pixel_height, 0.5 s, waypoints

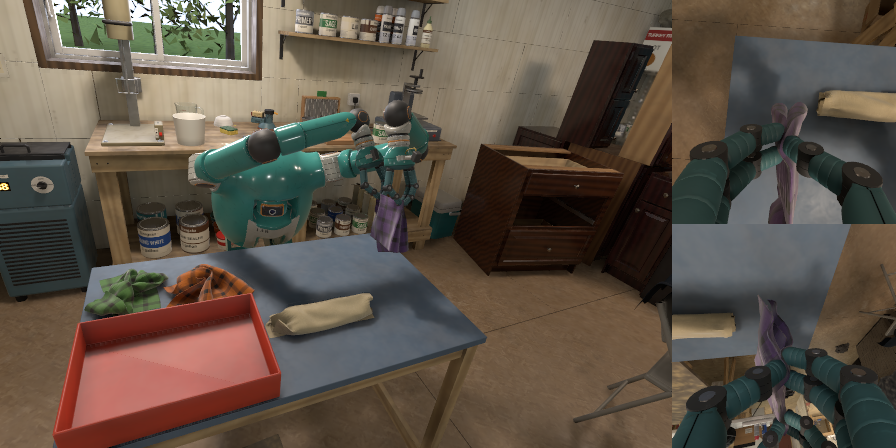R 179 422 1036, 37 82 -44, 86 -12 50, 0, tips 0 -6 143, 12 7 144, -12 6 146. L 225 394 942, 17 93 -34, -91 1 -42, 0, tips 0 7 143, 12 -7 145, -12 -8 145. Base. Camera 689, 5 46 89, 99 -11 0

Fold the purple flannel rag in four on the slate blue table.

R378180309527499509500t500516492i500488495m500485492 L399198299513500506500t500483491i500514494m500514493 B500500500
